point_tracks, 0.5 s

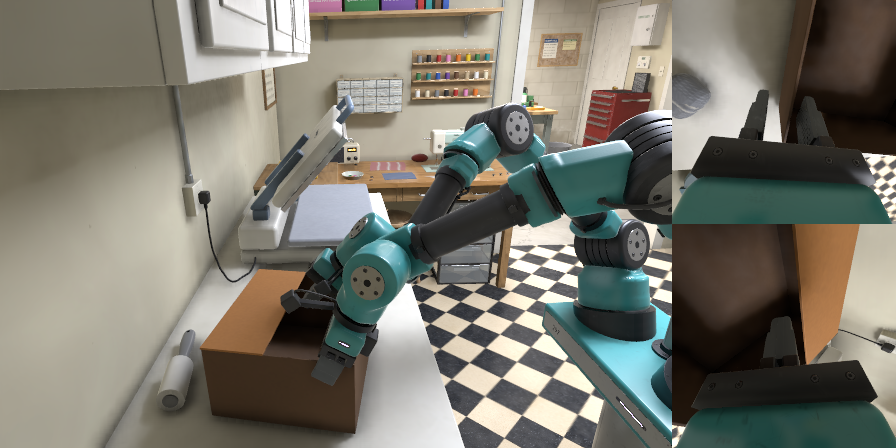R -53 152 881, -65 65 39, -73 -67 -11, 0. L -13 229 703, -38 83 40, 18 -36 92, 37. Camera 1479, -3 -93 -36
0: (347.9, 261.2, 0.834)
1: (312.5, 300.3, 0.882)
2: (305.3, 294.0, 0.880)
10: (356.7, 307.9, 0.655)
11: (330.2, 352.1, 0.729)
12: (323.5, 375.2, 0.677)

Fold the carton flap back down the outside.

0: (330.4, 278.0, 0.856)
1: (296.8, 315.3, 0.904)
2: (289.6, 309.1, 0.902)
10: (352.9, 315.2, 0.661)
11: (324.8, 365.5, 0.719)
12: (322.4, 373.7, 0.700)
